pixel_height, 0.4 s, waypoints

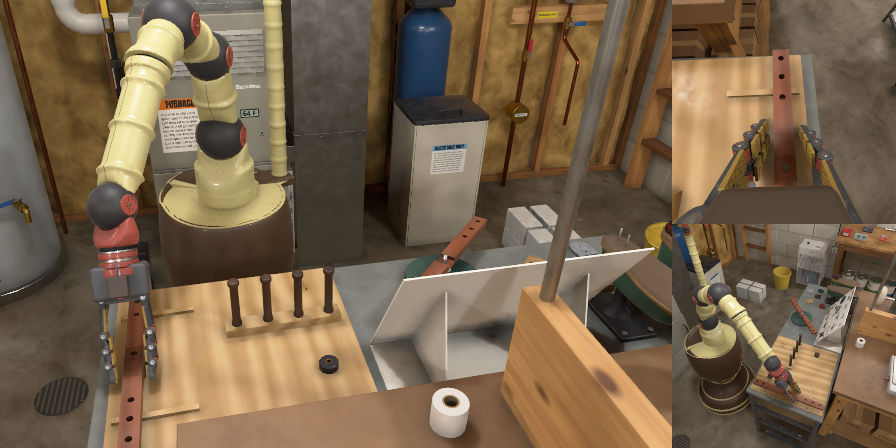R -341 750 755, 11 88 -47, -97 0 -23, 48. Base. Camera 793, 1 52 85, 100 -1 0

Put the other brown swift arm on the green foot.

R131366043500500500473 B500500500
